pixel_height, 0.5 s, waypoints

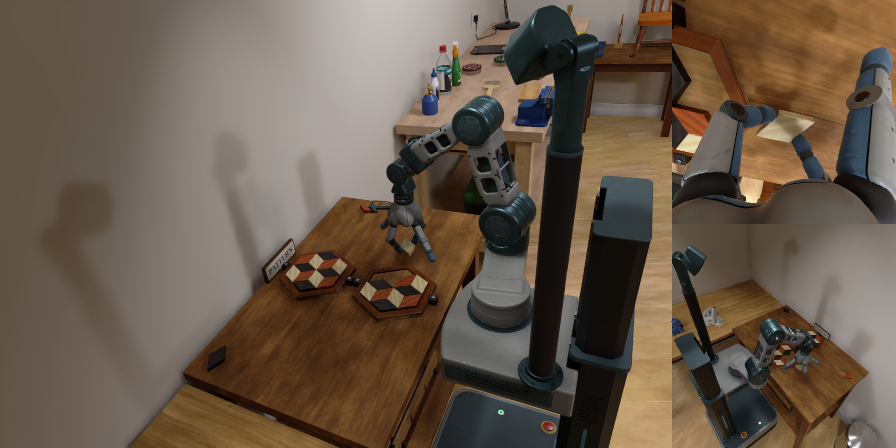R 80 912 1236, -3 100 -1, 84 3 54, 39, tips 0 -28 158, 118 0 143, 0 30 158, -118 0 143. Base. Camera 968, -9 54 84, 99 16 0

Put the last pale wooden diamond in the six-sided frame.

R393263058495502506486t500504499i500500500m500493498r500500500 B500500500
